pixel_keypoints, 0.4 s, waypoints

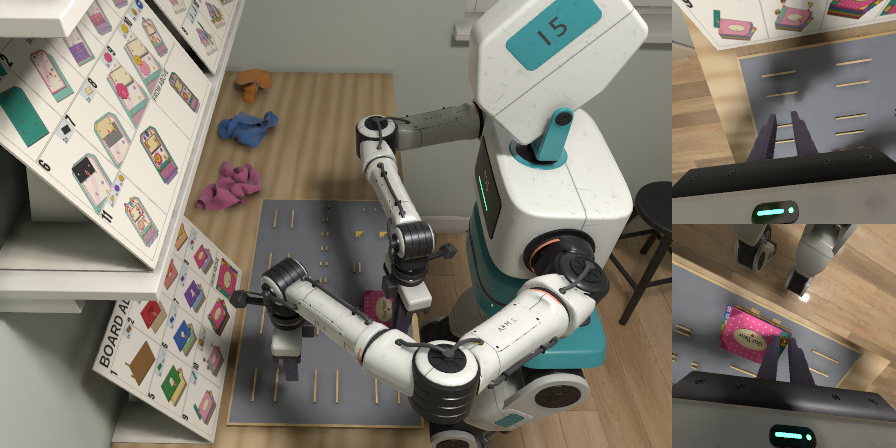R 132 212 1196, -2 71 71, 28 68 -68, 16. L -83 274 1106, -1 70 71, 2 -71 70, 27. Base. Camera 1863, 1 -70 -71

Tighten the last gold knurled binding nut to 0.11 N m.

R567605511560652506563664515 L453659501457696501455728501 B500500500
